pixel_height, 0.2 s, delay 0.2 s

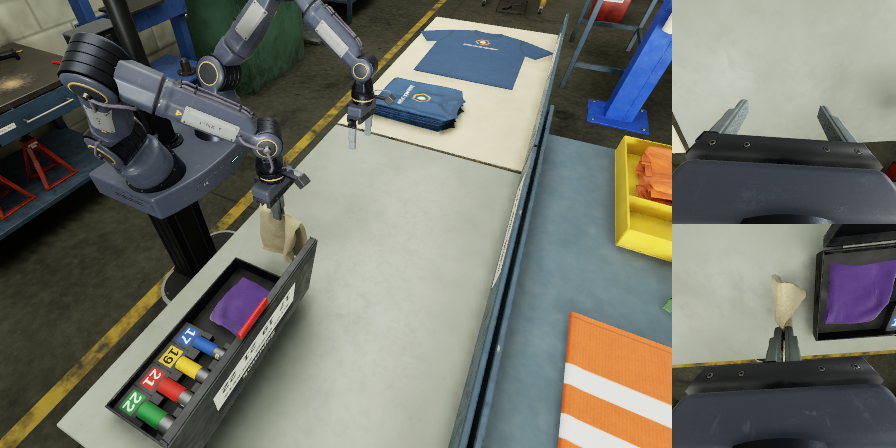R -150 667 669, 0 100 0, -45 0 -89, 3. L 74 692 1038, -2 99 -12, -49 -12 -87, 101. Base. Camera 855, -1 73 69, 100 1 0

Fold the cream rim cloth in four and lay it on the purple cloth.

R278212188500500500497 L359137163 B500500500
